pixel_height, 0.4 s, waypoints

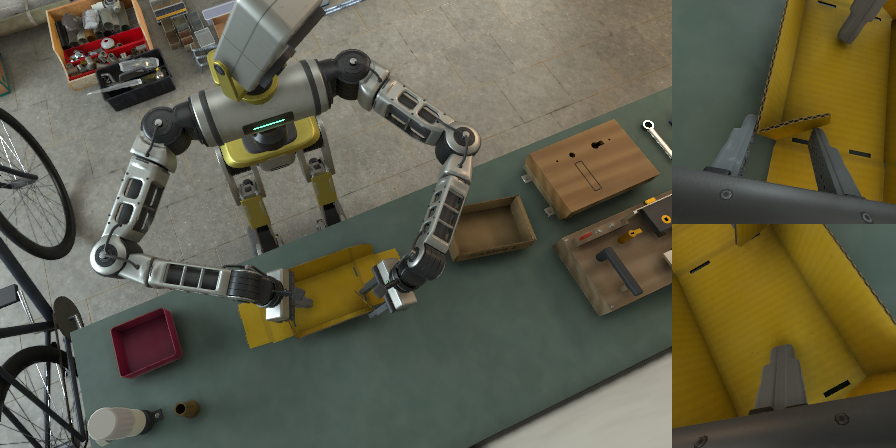R -110 1063 248, 53 85 2, 5 -1 -100, 0. L 42 1047 245, -53 82 -20, -35 1 94, 50. Base. Camera 1081, -3 92 39, 100 4 0

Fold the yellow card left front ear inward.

R306302010501500501500 L389280036501500500480 B500500500
